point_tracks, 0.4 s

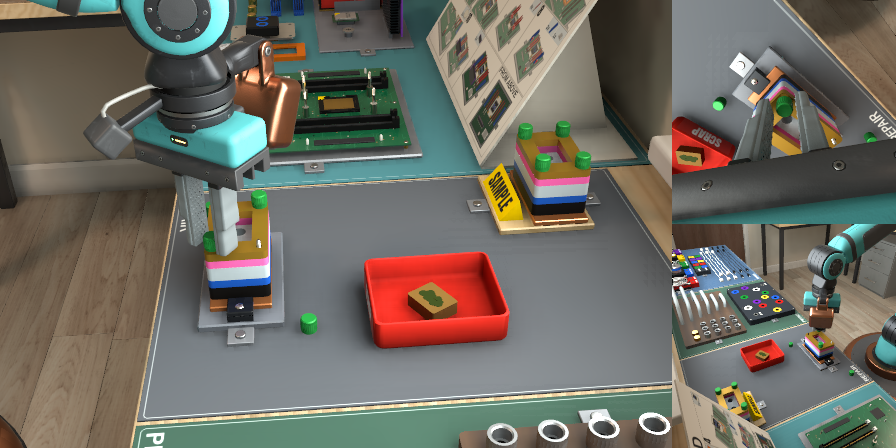R -113 10 768, 3 84 55, -85 -27 45, 22. Camera 506, -3 -84 -55
0: (195.3, 113.4, 0.702)
1: (229.2, 240.2, 0.758)
2: (192.5, 227.2, 0.777)

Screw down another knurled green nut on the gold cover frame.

0: (195.3, 112.7, 0.702)
1: (232.6, 227.0, 0.775)
2: (188.4, 239.8, 0.760)
